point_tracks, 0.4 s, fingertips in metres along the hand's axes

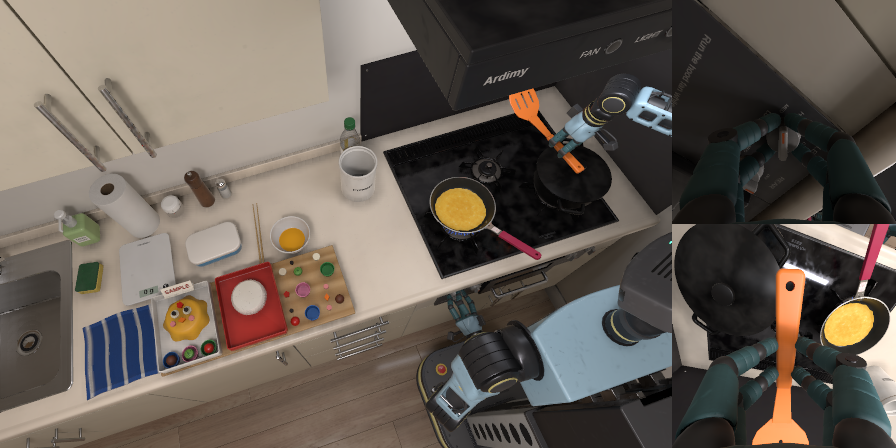R 621 -215 1092, -4 33 94, -83 52 -21, 15, tips 18 -13 130, 19 18 131, -19 15 131, -19 -14 130. L 405 240 1343, -30 -84 45, -66 -16 -74, 3, tips 19 8 129, 19 -11 129, -19 -17 130, -19 16 131. Base. Camera 2061, -5 -45 -89
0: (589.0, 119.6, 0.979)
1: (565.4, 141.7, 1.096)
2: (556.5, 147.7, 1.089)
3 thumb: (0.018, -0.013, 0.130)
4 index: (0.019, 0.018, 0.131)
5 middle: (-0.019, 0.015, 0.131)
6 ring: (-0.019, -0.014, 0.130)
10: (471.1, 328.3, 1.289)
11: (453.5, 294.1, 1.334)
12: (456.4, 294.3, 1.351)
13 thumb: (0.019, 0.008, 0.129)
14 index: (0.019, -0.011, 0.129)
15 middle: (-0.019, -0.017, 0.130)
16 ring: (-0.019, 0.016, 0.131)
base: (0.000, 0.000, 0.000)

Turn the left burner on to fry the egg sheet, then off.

0: (589.5, 119.7, 0.978)
1: (564.0, 142.9, 1.094)
2: (558.8, 146.5, 1.089)
3 thumb: (0.018, 0.014, 0.116)
4 index: (0.020, -0.023, 0.106)
5 middle: (-0.018, -0.029, 0.095)
6 ring: (-0.018, 0.027, 0.100)
10: (471.3, 328.2, 1.287)
11: (454.1, 293.9, 1.333)
12: (456.7, 294.0, 1.347)
13 thumb: (0.017, 0.002, 0.126)
14 index: (0.024, 0.012, 0.116)
15 middle: (-0.014, 0.009, 0.117)
16 ring: (-0.010, -0.006, 0.120)
